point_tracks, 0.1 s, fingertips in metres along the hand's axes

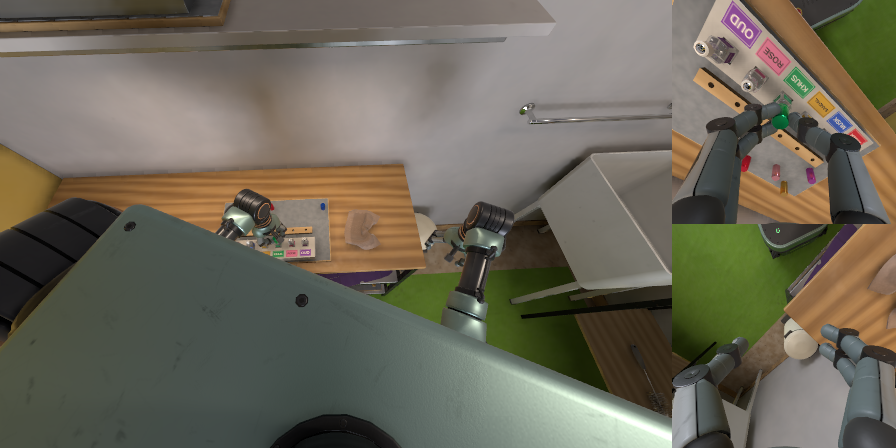R 342 92 735, 0 43 90, -76 -59 28, 80, tips 0 -49 146, 12 48 146, -12 48 146. L -217 52 820, 0 43 90, -73 61 -29, 7, tips 0 12 144, 12 -12 145, -12 -13 146. Base. Head 22 64. Camera 865, 0 -43 -90
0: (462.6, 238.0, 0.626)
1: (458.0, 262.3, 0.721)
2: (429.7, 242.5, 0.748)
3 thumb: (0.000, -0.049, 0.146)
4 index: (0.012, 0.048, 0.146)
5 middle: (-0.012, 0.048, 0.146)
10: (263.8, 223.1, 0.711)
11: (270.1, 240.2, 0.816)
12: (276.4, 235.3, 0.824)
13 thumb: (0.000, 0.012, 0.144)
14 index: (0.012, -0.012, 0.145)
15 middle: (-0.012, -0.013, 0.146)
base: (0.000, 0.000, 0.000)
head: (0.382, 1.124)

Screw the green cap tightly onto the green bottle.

0: (462.6, 238.1, 0.626)
1: (458.1, 262.4, 0.721)
2: (429.7, 242.5, 0.748)
5 middle: (-0.012, 0.049, 0.146)
10: (263.9, 222.9, 0.712)
11: (270.5, 238.2, 0.819)
12: (276.2, 236.9, 0.821)
13 thumb: (0.000, -0.006, 0.135)
14 index: (0.012, 0.000, 0.140)
15 middle: (-0.012, 0.003, 0.139)
base: (0.000, 0.000, -0.001)
head: (0.381, 1.124)
